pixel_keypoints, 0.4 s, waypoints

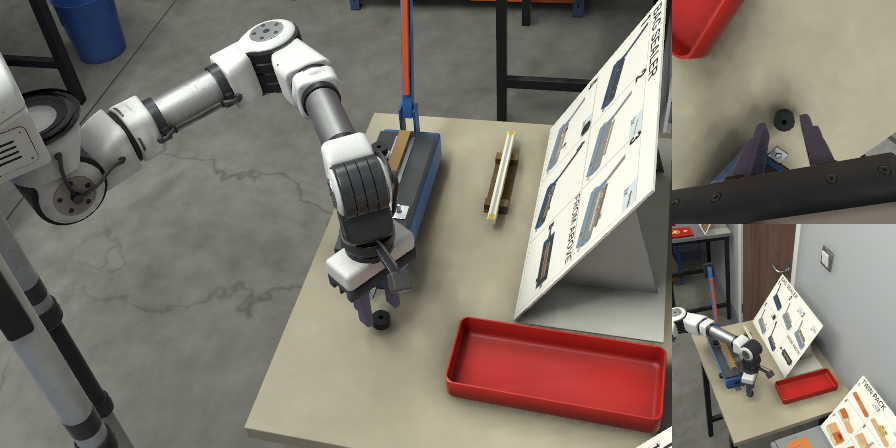R 59 113 1177, 14 71 69, -78 51 -37, 37. Base. Camera 941, -14 -71 -69

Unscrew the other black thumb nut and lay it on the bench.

R526460462558553456515563475 B500500500
